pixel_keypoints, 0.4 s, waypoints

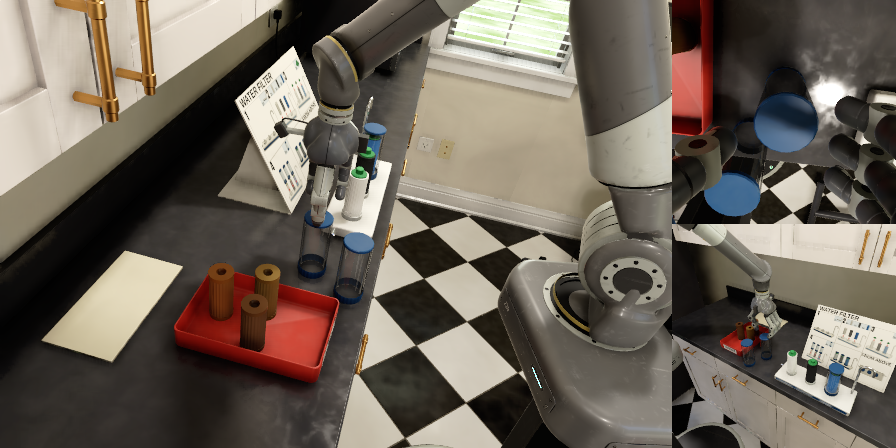R -26 -46 961, -14 79 60, 13 -59 80, 69, tips 0 -48 176, 30 45 178, 0 45 178, -30 45 178. Camera 1640, 14 -79 -60

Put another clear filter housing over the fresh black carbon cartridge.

R490414532t500501500i500499500m500501500r500500500
